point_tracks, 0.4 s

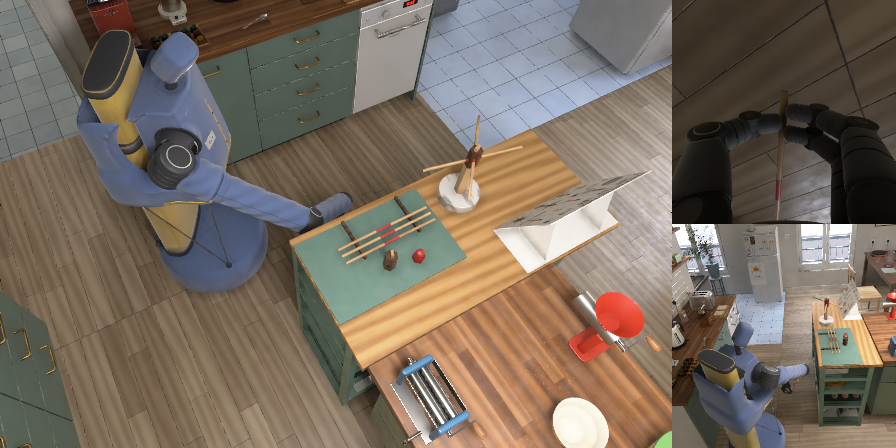R 4 60 2683, -3 51 86, 8 -86 51, 2, tips 0 -14 159, 15 11 160, -15 11 160. Base. Camera 2419, 3 -50 -86
0: (336.4, 222.7, 2.580)
1: (335.6, 236.0, 2.677)
2: (335.9, 232.4, 2.689)
3: (0.000, -0.014, 0.159)
4: (0.015, 0.011, 0.160)
5: (-0.015, 0.011, 0.160)
base: (0.000, 0.000, 0.000)

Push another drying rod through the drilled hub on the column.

0: (336.5, 222.4, 2.577)
1: (335.7, 235.5, 2.675)
2: (336.0, 232.3, 2.685)
3: (0.000, -0.003, 0.152)
4: (0.015, 0.002, 0.156)
5: (-0.015, 0.001, 0.154)
